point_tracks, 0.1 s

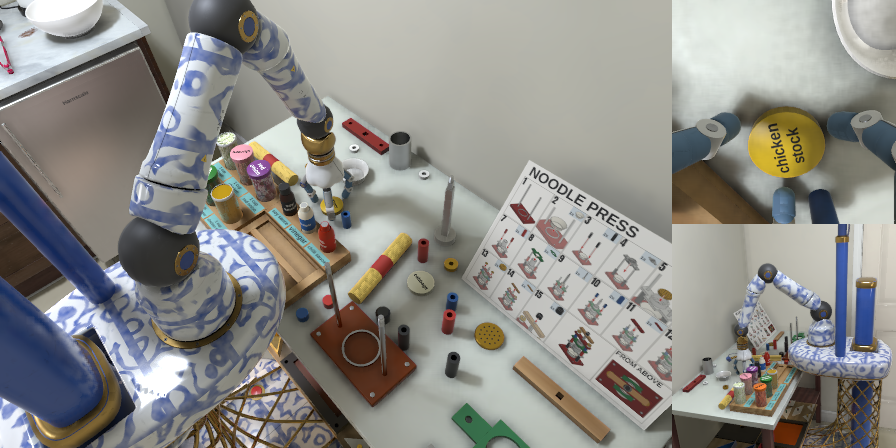R -13 -53 1162, 12 63 77, 90 26 -35, 69, tips 0 -42 146, 37 21 146, -37 21 146. Base. Camera 878, -10 -63 -77
0: (322.8, 165.9, 1.070)
1: (313.5, 197.0, 1.177)
2: (346.0, 206.0, 1.146)
3: (0.000, -0.042, 0.146)
4: (0.037, 0.021, 0.146)
5: (-0.037, 0.021, 0.146)
base: (0.000, 0.000, 0.000)

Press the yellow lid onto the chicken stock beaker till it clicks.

0: (323.2, 168.2, 1.075)
1: (315.8, 199.4, 1.181)
2: (344.2, 207.4, 1.153)
3: (0.000, -0.034, 0.146)
4: (0.030, 0.017, 0.146)
5: (-0.030, 0.017, 0.146)
